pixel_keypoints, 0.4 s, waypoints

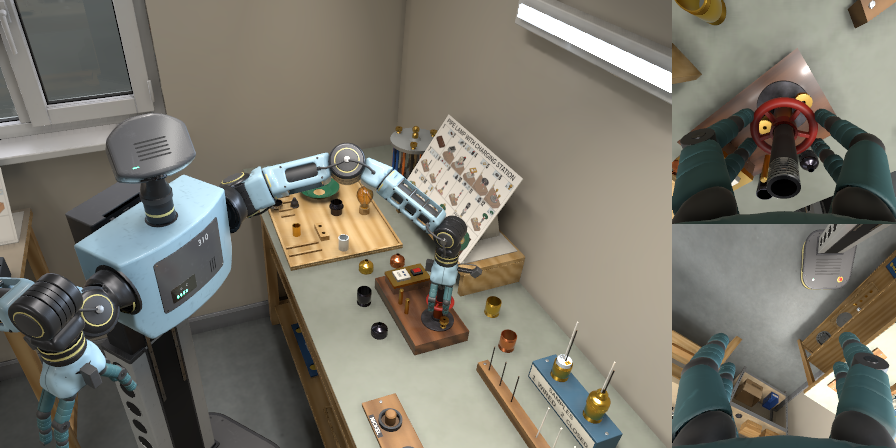R -381 286 874, 0 80 60, 50 -51 69, 112, tips 19 -66 131, 19 66 131, -19 66 131, -19 -66 131. L 279 200 1511, 0 81 59, -29 57 -77, 61, tips 19 39 131, 19 -39 131, -19 -39 131, -19 39 131. Base. Camera 1175, 0 -80 -59

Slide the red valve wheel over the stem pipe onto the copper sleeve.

R233697500 L608559500600627497605593503t500507499i500493500m500492500r500507500 B500500500
